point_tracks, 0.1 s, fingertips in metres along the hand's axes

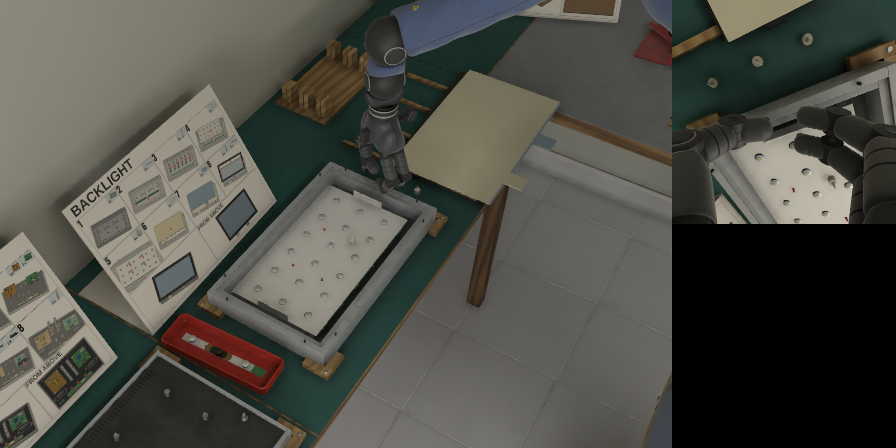R 94 -100 1769, 0 68 74, 52 63 -58, 21, tips 0 -23 159, 15 21 161, -15 21 160. Base. Camera 1304, 0 -68 -74
0: (380.8, 134.4, 1.681)
1: (373.3, 170.9, 1.781)
2: (383.9, 182.4, 1.757)
3 thumb: (0.000, -0.023, 0.159)
4 index: (0.015, 0.021, 0.161)
5 middle: (-0.015, 0.021, 0.160)
base: (0.000, 0.000, 0.000)

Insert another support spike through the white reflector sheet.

0: (387.5, 124.8, 1.704)
1: (377.8, 162.3, 1.802)
2: (392.1, 171.4, 1.783)
4 index: (0.015, 0.021, 0.160)
